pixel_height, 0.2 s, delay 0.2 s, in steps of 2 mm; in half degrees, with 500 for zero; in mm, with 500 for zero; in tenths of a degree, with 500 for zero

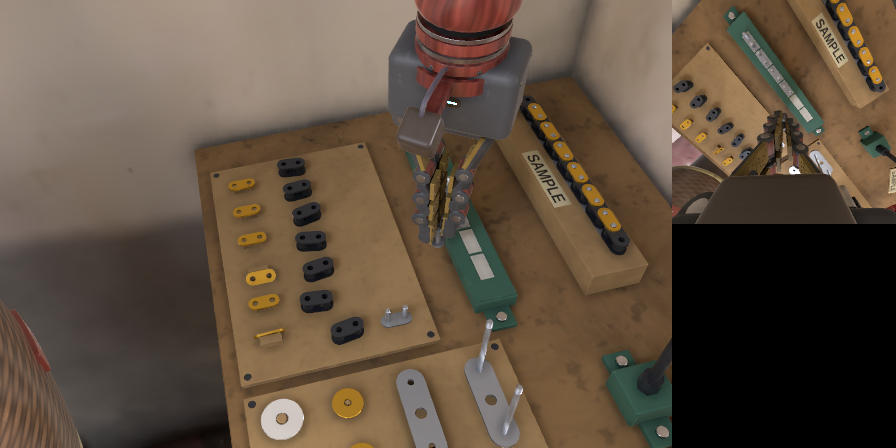R 70 448 385, -1 100 0, 92 1 -38, 4. Base. Camera 1281, -4 76 65, 100 6 0

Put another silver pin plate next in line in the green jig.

R470206414500440499496
